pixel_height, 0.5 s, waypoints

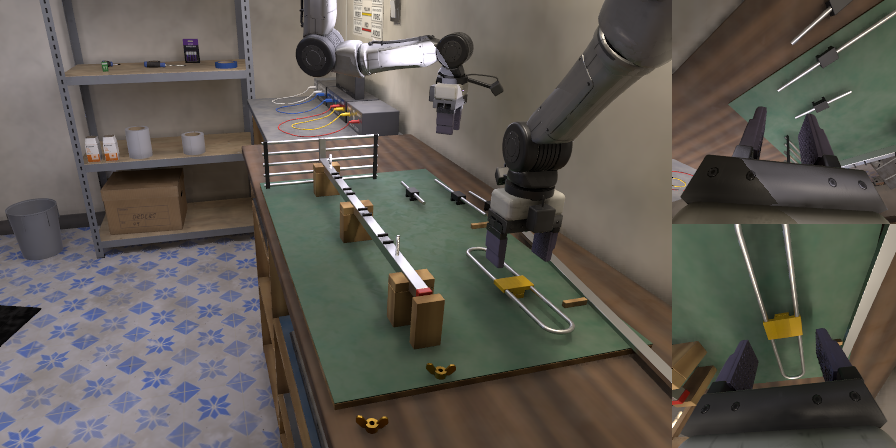R 287 376 715, 0 100 0, 97 0 25, 72. L 265 294 1200, 0 100 0, -48 0 -87, 42. Base. Camera 463, 0 41 91, 100 0 0

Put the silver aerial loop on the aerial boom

R513280035 L447126169 B500500500
